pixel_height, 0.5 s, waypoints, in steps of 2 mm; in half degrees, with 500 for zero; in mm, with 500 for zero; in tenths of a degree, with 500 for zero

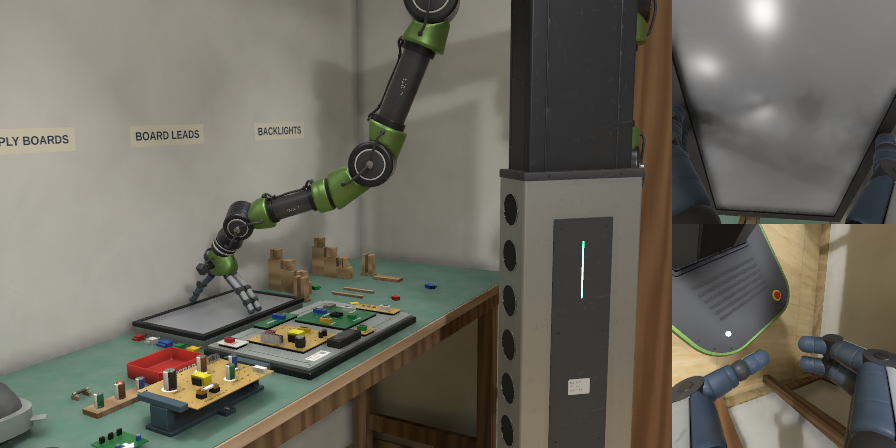R 567 665 1638, -67 74 2, -71 -65 28, 28, tips 0 -23 129, 12 22 131, -12 22 131. L -288 454 1653, 1 100 -1, -84 1 55, 126, tips 0 102 127, 12 -100 130, -12 -102 129. Base. Camera 1267, 0 15 99, 100 2 0

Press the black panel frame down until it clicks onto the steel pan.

R569384301500500500501t500500500i500500500m500500500 L223312401t500501500i500498498m500499499 B500500500
